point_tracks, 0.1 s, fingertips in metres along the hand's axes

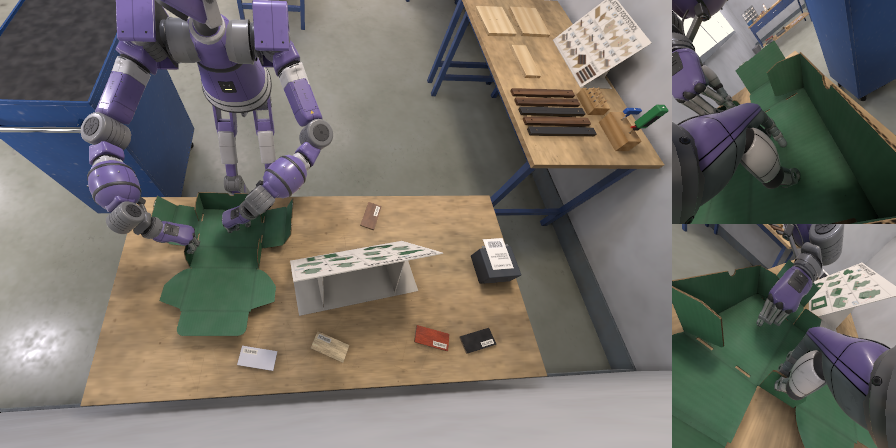R -487 66 1016, -10 50 86, 99 -2 13, 0, tips 15 38 124, 21 49 125, 3 49 123, -13 48 121. L -354 8 1110, -8 44 89, 99 -10 13, 25, tips 17 -17 124, 16 -70 124, 7 -44 73, -10 -41 64. Base. Camera 1039, 8 -44 -89
0: (176.0, 225.1, 0.913)
1: (185.4, 243.0, 1.015)
2: (191.7, 242.8, 1.017)
3 thumb: (0.015, 0.038, 0.124)
4 index: (0.021, 0.049, 0.125)
5 middle: (0.003, 0.049, 0.123)
6 ring: (-0.013, 0.048, 0.121)
10: (230.2, 209.2, 1.003)
11: (244.1, 224.5, 1.113)
12: (231.4, 225.7, 1.107)
13 thumb: (0.017, -0.017, 0.124)
14 index: (0.016, -0.070, 0.124)
15 middle: (0.007, -0.044, 0.073)
16 ring: (-0.010, -0.041, 0.064)
base: (0.000, 0.000, 0.000)

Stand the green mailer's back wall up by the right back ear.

0: (178.4, 221.1, 0.923)
1: (187.1, 238.8, 1.026)
2: (193.4, 238.7, 1.028)
3 thumb: (0.021, 0.077, 0.100)
4 index: (0.017, 0.023, 0.110)
5 middle: (0.004, 0.042, 0.120)
6 ring: (-0.011, 0.043, 0.119)
10: (232.3, 211.5, 1.018)
11: (245.8, 226.4, 1.129)
12: (233.3, 227.6, 1.123)
13 thumb: (0.015, -0.020, 0.124)
14 index: (0.015, -0.075, 0.125)
16 ring: (-0.010, -0.041, 0.065)
